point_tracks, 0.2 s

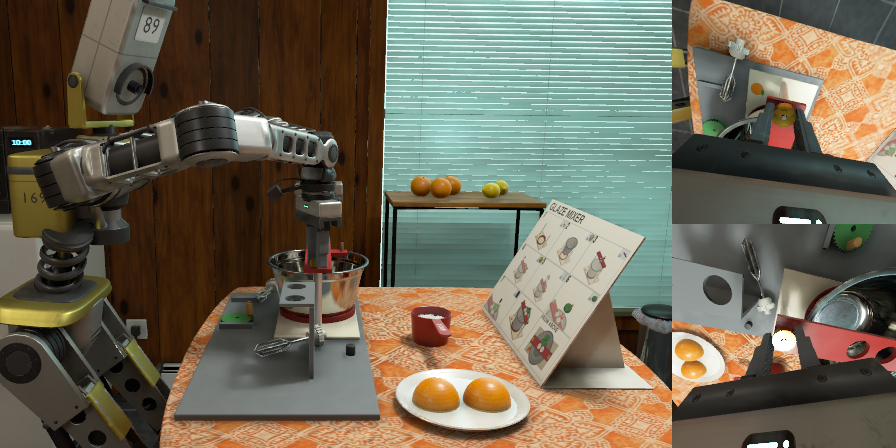R -36 70 1213, -2 98 18, -45 -17 88, 30. L -42 21 1483, -1 98 19, 100 0 3, 28. Base. Camera 1227, 1 -98 -19
0: (317.0, 197.7, 1.191)
1: (321.9, 261.7, 1.191)
2: (311.0, 255.9, 1.235)
10: (317.6, 181.6, 1.460)
11: (327.4, 231.7, 1.484)
12: (307.2, 231.7, 1.482)
base: (0.000, 0.000, 0.000)

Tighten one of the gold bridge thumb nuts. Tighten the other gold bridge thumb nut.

0: (317.8, 197.7, 1.191)
1: (316.7, 259.9, 1.203)
2: (317.3, 257.4, 1.224)
10: (318.3, 181.5, 1.460)
11: (321.6, 232.1, 1.479)
12: (314.1, 231.2, 1.487)
